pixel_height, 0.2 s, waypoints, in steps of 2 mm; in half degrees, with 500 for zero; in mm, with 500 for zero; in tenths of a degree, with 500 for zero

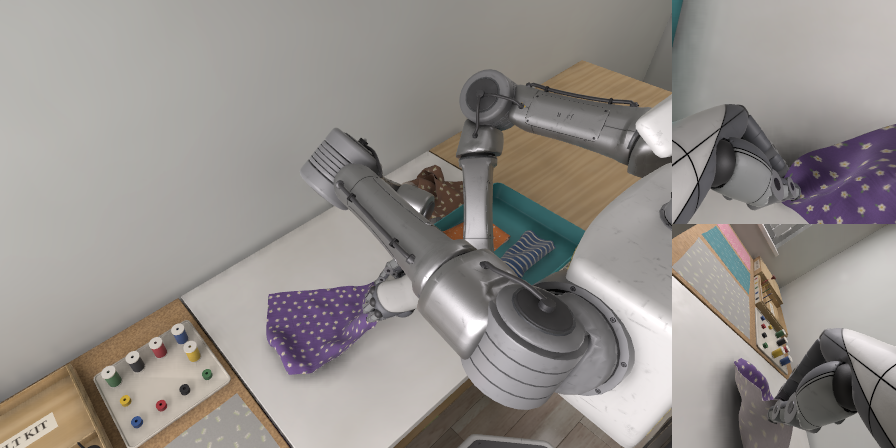R 33 853 594, -42 86 29, -89 -32 -33, 0, tips 17 43 136, 18 55 136, 7 48 67, -11 46 60. L 66 950 757, -69 72 0, -71 -68 19, 0, tips 17 -42 136, 18 -56 136, 7 -48 68, -12 -47 60. Base. Camera 1783, -4 70 71, 100 5 0

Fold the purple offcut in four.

R372316466501502499500t503522492i504481492m500500500r500499501 L382282419500500500500t503477492i504519493m500500500r500501500 B500500500
